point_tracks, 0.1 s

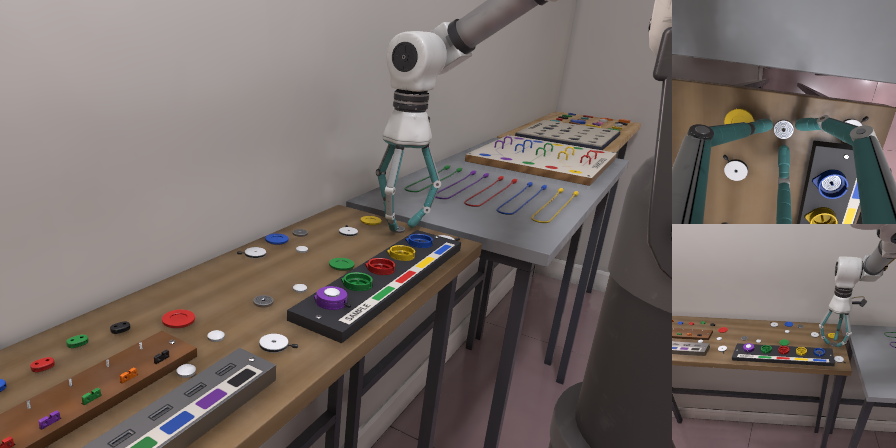R 115 -6 1036, -6 93 35, 55 33 -77, 33, tips 0 -23 200, 20 11 199, -20 11 200. Base. Camera 374, 6 -93 -35
0: (404.2, 155.9, 0.994)
1: (388.7, 215.2, 1.057)
2: (407.1, 224.5, 1.016)
3: (0.000, -0.023, 0.200)
4: (0.020, 0.011, 0.199)
5: (-0.020, 0.011, 0.200)
base: (0.000, 0.000, 0.000)

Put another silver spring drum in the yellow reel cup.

0: (403.7, 161.3, 0.998)
1: (388.2, 220.0, 1.061)
2: (406.6, 229.6, 1.020)
4: (0.021, 0.011, 0.199)
